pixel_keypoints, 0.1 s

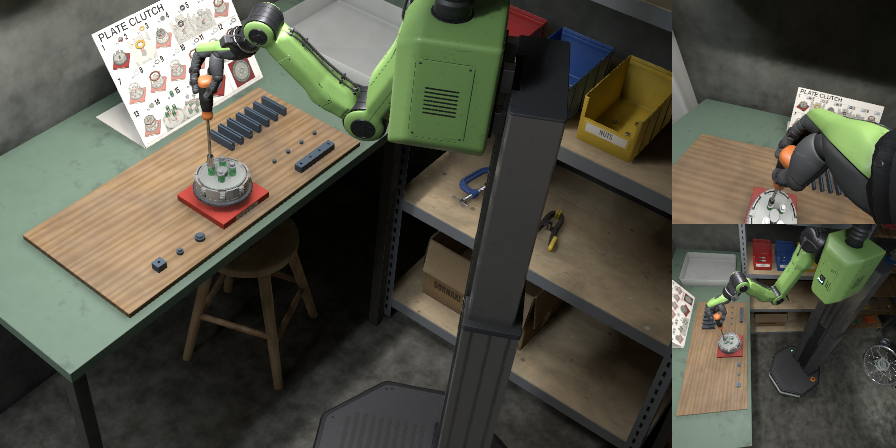R -280 -280 1947, -31 83 46, -65 -54 53, 19, tips 15 28 124, 23 56 125, 6 68 125, -11 43 56. Base. Camera 2317, 4 -73 -69

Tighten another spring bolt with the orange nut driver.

R385221502370303502364295498t502513497i500497499m500489496r500500500 B500500500
